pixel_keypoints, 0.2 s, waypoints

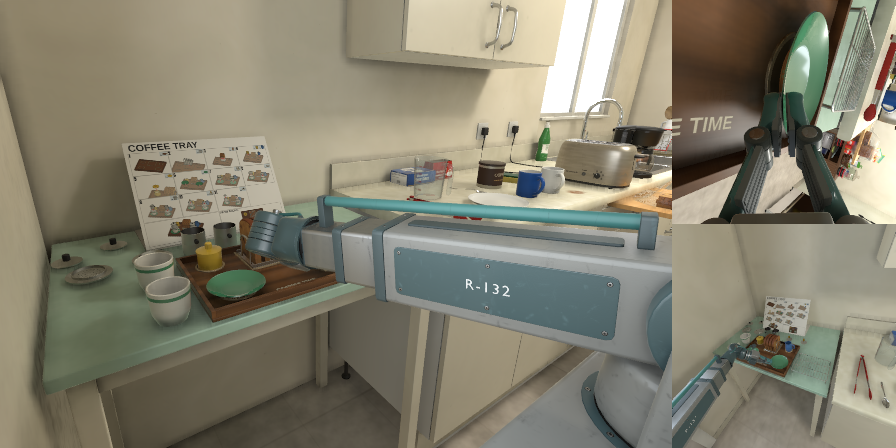R -37 85 850, 34 29 90, 25 -95 21, 3. Base. Camera 398, 1 -95 -33

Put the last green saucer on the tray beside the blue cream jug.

R460539501481562502484551500 B500500500
